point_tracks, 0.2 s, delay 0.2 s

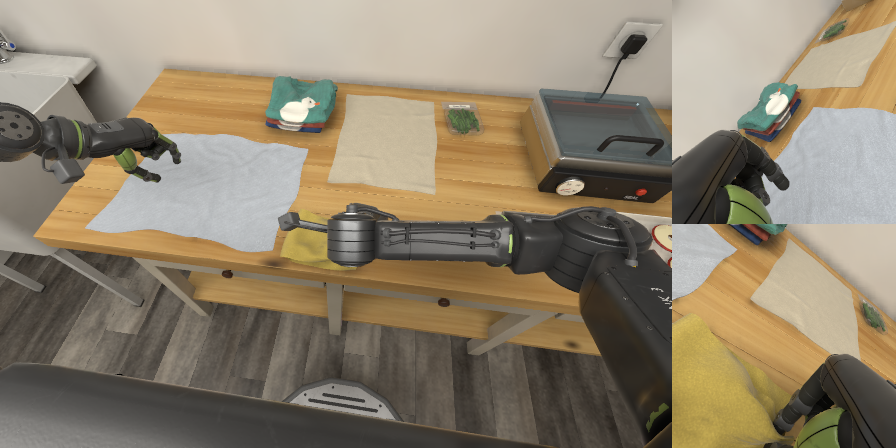R 37 37 644, 1 54 84, 27 -81 52, 0, tips 14 30 124, 18 45 124, 7 45 62, -10 43 56, -22 42 51. L -334 -110 615, 15 40 90, -65 73 -22, 21, tips 15 -22 124, 15 -72 125, 6 -43 74, -10 -40 66, -21 -39 59. Base. Head 8 56. Camera 1428, 0 -55 -83
0: (355.8, 206.8, 0.543)
1: (351.8, 245.2, 0.638)
2: (354.2, 236.9, 0.649)
3: (0.014, 0.030, 0.124)
4: (0.018, 0.045, 0.124)
5: (0.007, 0.045, 0.062)
6: (-0.010, 0.043, 0.056)
7: (-0.022, 0.042, 0.051)
10: (116.4, 124.4, 0.506)
11: (155.8, 173.8, 0.610)
12: (172.0, 159.4, 0.619)
13: (0.015, -0.022, 0.124)
14: (0.015, -0.072, 0.125)
15: (0.006, -0.043, 0.074)
16: (-0.010, -0.040, 0.066)
17: (-0.021, -0.039, 0.059)
base: (0.000, 0.000, 0.000)
head: (0.141, 0.977)

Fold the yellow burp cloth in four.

0: (355.8, 208.7, 0.551)
1: (351.9, 246.3, 0.647)
2: (354.2, 238.1, 0.657)
3: (0.016, 0.049, 0.118)
4: (0.020, 0.030, 0.116)
7: (-0.021, 0.042, 0.051)
10: (116.3, 124.4, 0.506)
11: (155.7, 173.9, 0.610)
12: (172.0, 159.4, 0.619)
14: (0.015, -0.072, 0.126)
16: (-0.010, -0.040, 0.065)
head: (0.139, 0.976)
